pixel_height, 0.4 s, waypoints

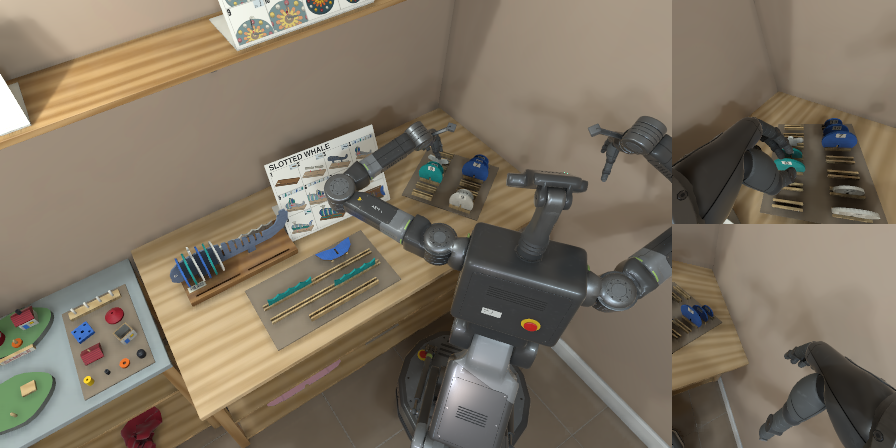R 725 962 946, 0 100 0, 37 0 93, 96, tips 15 -12 123, 21 106 124, 4 106 125, -13 107 122, -28 104 102. L 311 1147 1205, 42 91 -1, -3 0 -100, 19, tips 15 -30 124, 24 -64 126, 7 -64 126, -10 -40 66, -22 -40 59. Base. Camera 1360, -4 79 62, 100 4 0

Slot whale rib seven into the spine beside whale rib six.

R605162397500500500500t500500500 L471144184501545501501t500500500m500499500r500500500l500500499 B500500500
